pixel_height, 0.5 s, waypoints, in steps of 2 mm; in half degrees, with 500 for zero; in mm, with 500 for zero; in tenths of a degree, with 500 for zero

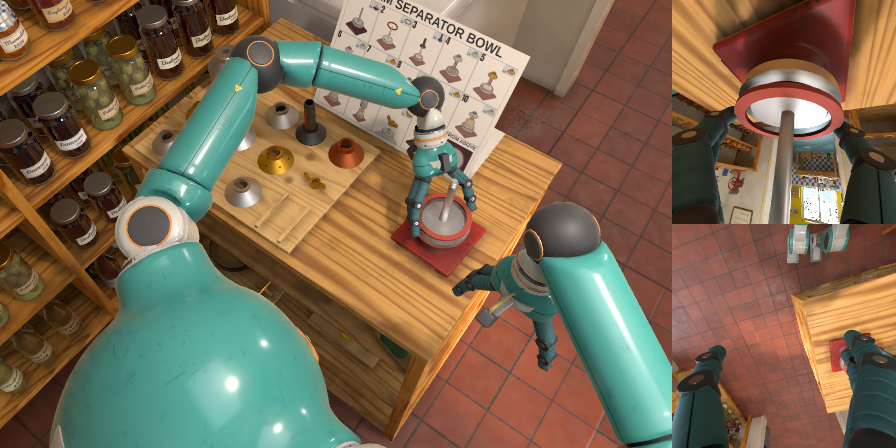R 236 739 296, 0 100 0, -64 0 77, 126, tips 0 -75 146, 12 74 147, -12 74 147. L 212 928 591, 22 80 -56, 90 6 44, 112, tips 0 65 147, 12 -57 149, -12 -72 147. Base. Camera 1814, 0 85 52, 100 0 0

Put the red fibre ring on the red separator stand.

R503320538 L441217438500500500485t500496501i500502501m500500500 B500500500
